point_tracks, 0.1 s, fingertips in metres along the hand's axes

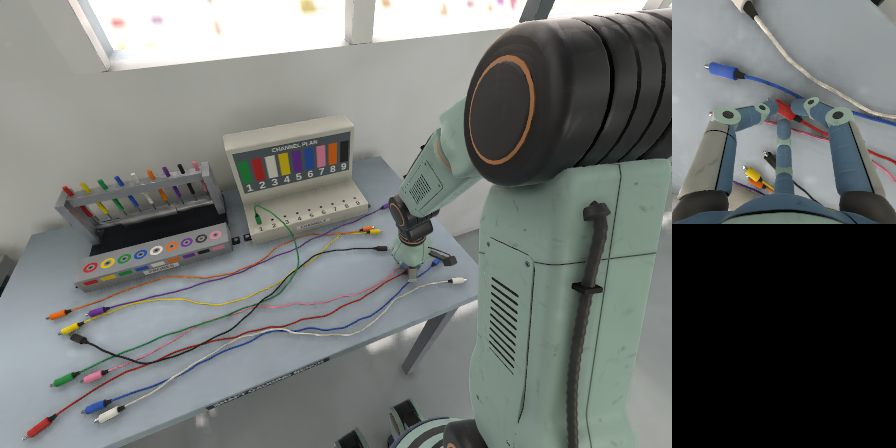R 200 117 727, 20 60 77, -90 43 -11, 19, tips 0 -16 146, 16 9 147, -15 9 147. Base. Camera 631, 0 -69 -73
0: (411.0, 242.4, 0.634)
1: (416.5, 263.9, 0.729)
2: (403.9, 270.4, 0.725)
3 thumb: (0.000, -0.016, 0.146)
4 index: (0.016, 0.009, 0.147)
5 middle: (-0.015, 0.009, 0.147)
base: (0.000, 0.000, 0.000)

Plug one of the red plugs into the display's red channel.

0: (410.5, 244.1, 0.638)
1: (418.0, 264.2, 0.733)
2: (405.2, 271.2, 0.730)
3 thumb: (0.000, -0.019, 0.147)
5 middle: (-0.015, 0.008, 0.147)
